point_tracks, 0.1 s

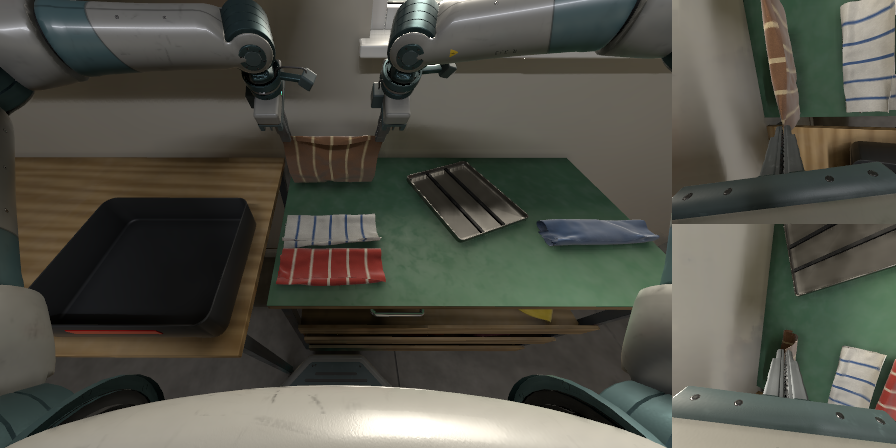R 118 -235 594, 0 19 98, 0 98 -19, 3. L -133 -235 595, 0 19 98, 0 98 -19, 2. Base. Head 0 52. Camera 552, 0 -61 -79
0: (390.4, 101.9, 0.476)
1: (379.2, 130.5, 0.596)
2: (379.5, 138.3, 0.592)
10: (272.4, 102.2, 0.477)
11: (284.7, 138.4, 0.593)
12: (285.0, 130.7, 0.597)
base: (0.000, 0.000, 0.000)
head: (0.001, 0.908)

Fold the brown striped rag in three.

0: (389.1, 116.8, 0.488)
1: (378.6, 148.6, 0.604)
2: (379.2, 156.4, 0.595)
10: (273.8, 116.6, 0.488)
11: (285.0, 155.5, 0.597)
12: (285.6, 149.3, 0.604)
base: (0.000, 0.000, -0.001)
head: (0.004, 0.907)
